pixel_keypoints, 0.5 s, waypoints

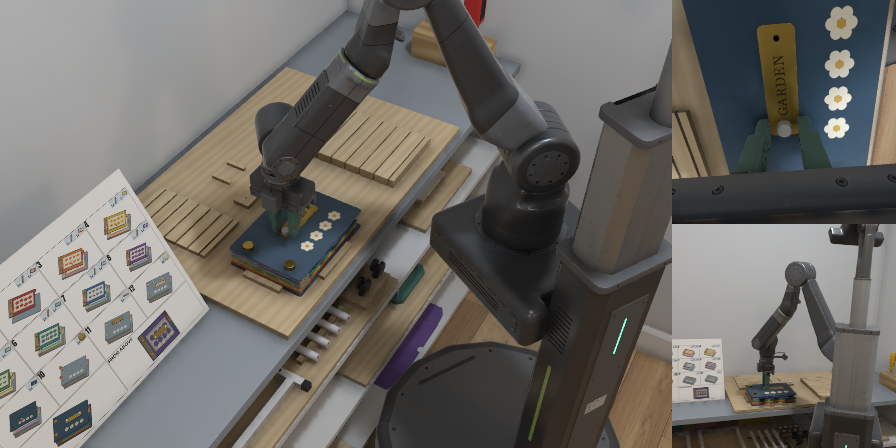R -93 7 1562, 1 72 69, 85 36 -38, 26. Base. Camera 1961, -1 -72 -69

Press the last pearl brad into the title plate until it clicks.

R444417495437485495458499495 B500500500
